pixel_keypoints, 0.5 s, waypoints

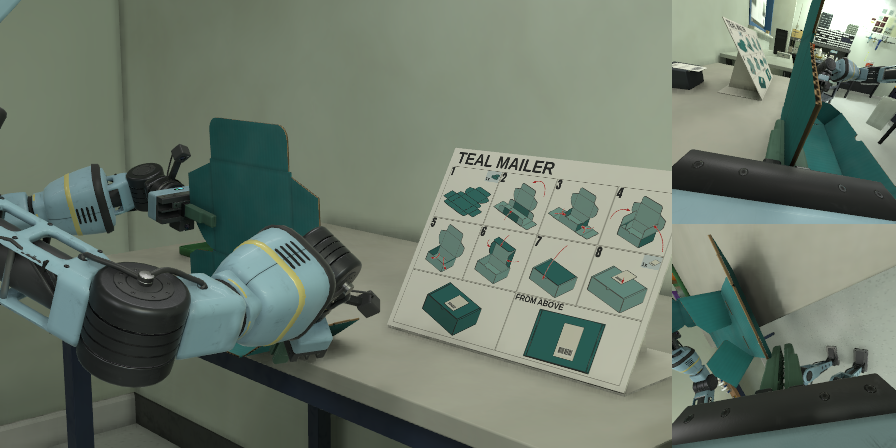R -75 172 1435, -29 59 75, 31 80 -51, 4. L -208 -8 1800, 65 28 -70, -75 16 -64, 3. Base. Camera 1235, -1 -98 -18

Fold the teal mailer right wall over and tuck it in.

R434534507423575523424656492 L340475499374507500383505498 B501501500
